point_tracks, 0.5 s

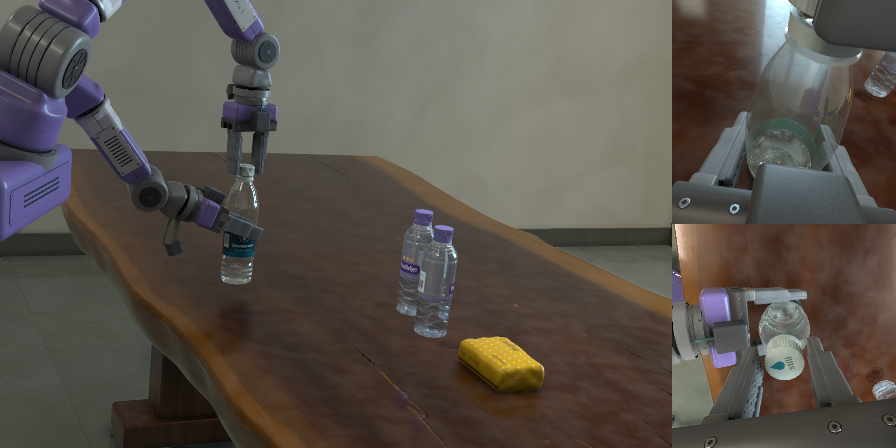R -172 -108 2048, -10 96 24, 78 -7 62, 43. L -171 9 2086, 78 34 52, 46 26 -85, 61. Camera 641, 10 -96 -24
0: (249.7, 103.6, 2.019)
1: (230.5, 166.9, 2.029)
2: (258.1, 165.5, 2.068)
10: (193.9, 206.2, 2.023)
11: (254.9, 233.4, 2.051)
12: (238.7, 222.2, 2.120)

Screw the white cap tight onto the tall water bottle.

0: (249.8, 103.5, 2.018)
1: (246.5, 169.7, 2.018)
2: (242.7, 162.6, 2.078)
10: (193.9, 206.3, 2.023)
11: (254.7, 233.2, 2.052)
12: (238.8, 222.3, 2.119)
